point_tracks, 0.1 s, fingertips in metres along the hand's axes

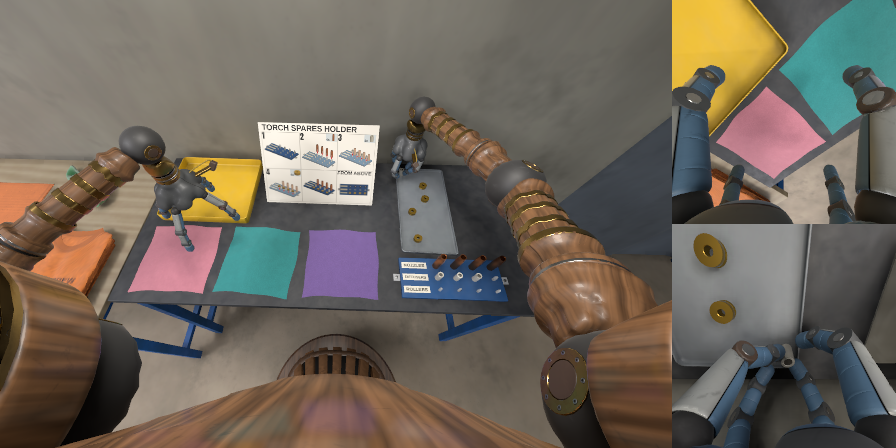R 281 -225 1080, 0 51 86, -68 -63 38, 15, tips 0 -11 178, 35 0 179, 0 23 180, -35 0 179. L -424 -27 807, 0 51 86, 100 3 -2, 195, tips 0 110 179, 110 0 179, 0 -110 179, -110 0 179. Base. Camera 847, 0 -51 -86
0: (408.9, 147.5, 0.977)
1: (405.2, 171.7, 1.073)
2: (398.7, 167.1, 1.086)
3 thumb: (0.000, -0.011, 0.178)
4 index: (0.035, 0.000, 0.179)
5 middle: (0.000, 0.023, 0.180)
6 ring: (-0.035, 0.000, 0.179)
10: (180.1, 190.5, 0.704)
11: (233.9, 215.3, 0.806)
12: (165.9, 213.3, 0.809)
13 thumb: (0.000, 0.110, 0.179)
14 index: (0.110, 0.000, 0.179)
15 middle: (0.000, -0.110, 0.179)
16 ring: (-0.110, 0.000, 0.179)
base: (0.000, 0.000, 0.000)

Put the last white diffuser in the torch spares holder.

0: (408.9, 147.6, 0.977)
1: (403.8, 170.8, 1.076)
2: (400.0, 168.1, 1.084)
3 thumb: (0.000, -0.005, 0.177)
5 middle: (-0.001, 0.020, 0.180)
10: (180.2, 190.5, 0.704)
11: (234.0, 215.3, 0.806)
12: (166.0, 213.3, 0.809)
